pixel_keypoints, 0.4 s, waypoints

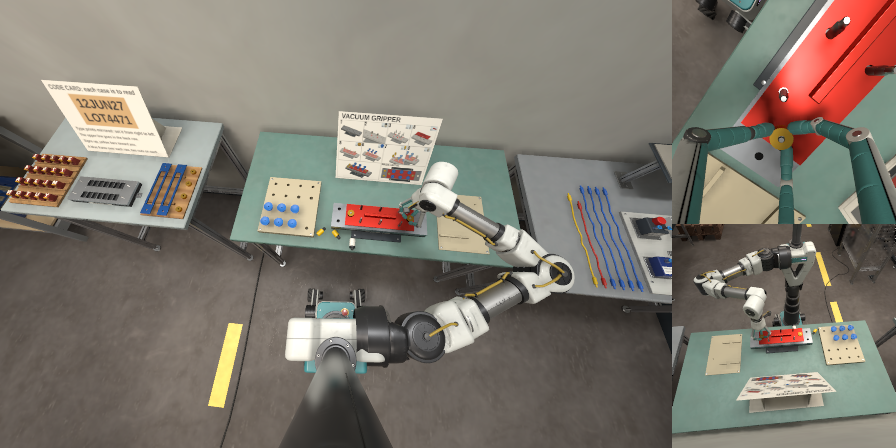R 303 -25 919, 0 36 93, -5 -93 36, 21, tips 0 -19 198, 15 3 198, -12 11 199. Base. Camera 955, 0 -36 -93

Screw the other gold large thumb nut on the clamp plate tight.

R583469500574497498571480502t500498500i502500500m498502500 B500500500
